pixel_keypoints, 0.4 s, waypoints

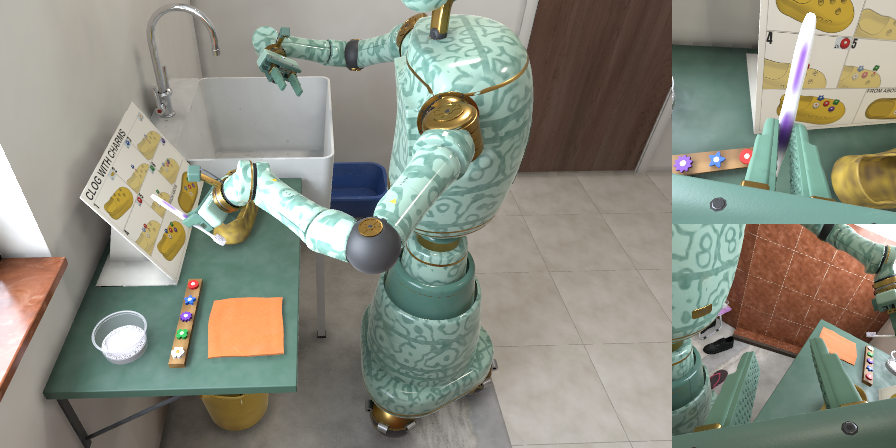R -121 -362 1439, 37 75 -54, -73 -12 -67, 44. L -308 -11 1154, -72 33 61, 27 -67 69, 11. Base. Camera 939, 0 -77 -64

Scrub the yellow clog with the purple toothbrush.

R440256500 L408418520397442540390450551
